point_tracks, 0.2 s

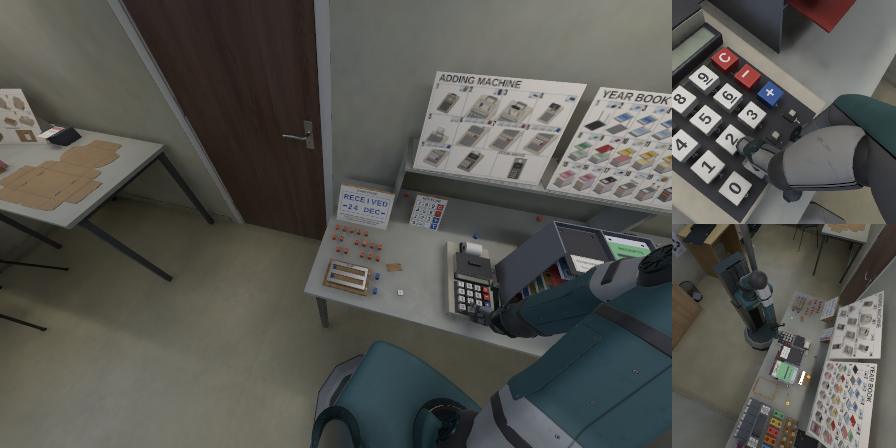R 457 312 759, -42 24 88, 87 39 31, 0, tips 54 50 115, 21 48 122, 5 37 105. Base. Camera 850, 0 -59 -81
0: (508.6, 320.0, 0.654)
1: (467.7, 314.3, 0.756)
2: (471.8, 315.9, 0.762)
3: (0.054, 0.050, 0.115)
4: (0.021, 0.048, 0.122)
5: (0.005, 0.037, 0.105)
base: (0.000, 0.000, 0.000)

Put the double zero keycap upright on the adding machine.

0: (508.6, 319.7, 0.655)
1: (467.8, 314.0, 0.757)
2: (471.8, 315.6, 0.764)
3: (0.053, 0.050, 0.115)
4: (0.021, 0.049, 0.122)
5: (0.005, 0.038, 0.105)
base: (0.000, 0.000, 0.001)
